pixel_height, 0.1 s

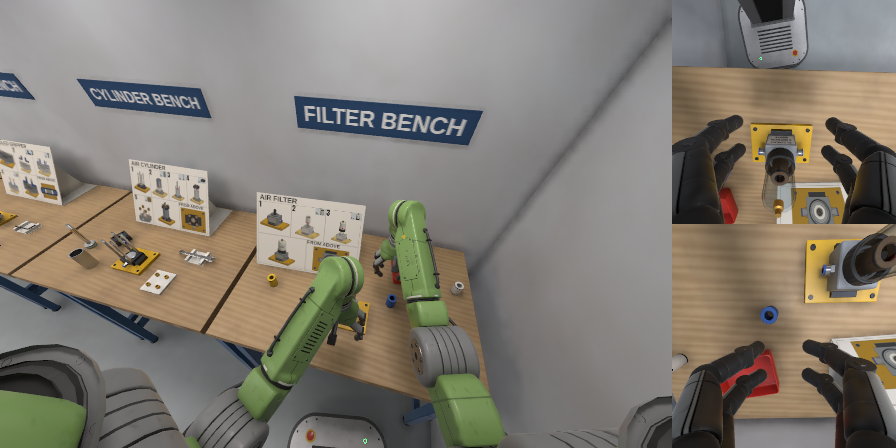R 181 643 418, 0 100 0, -97 0 24, 41, tips 18 -29 147, 18 29 147, -18 29 147, -18 -29 147. L 9 643 241, 0 100 0, -97 0 24, 92, tips 18 54 147, 18 -54 147, -18 -54 147, -18 54 147. Base. Camera 789, 0 71 71, 100 0 0

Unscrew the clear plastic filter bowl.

R389270147500500500501t500500500i500501500m500501500r500500500 L339321142500500500495t500495500i500504500m500503500r500496500 B500500500
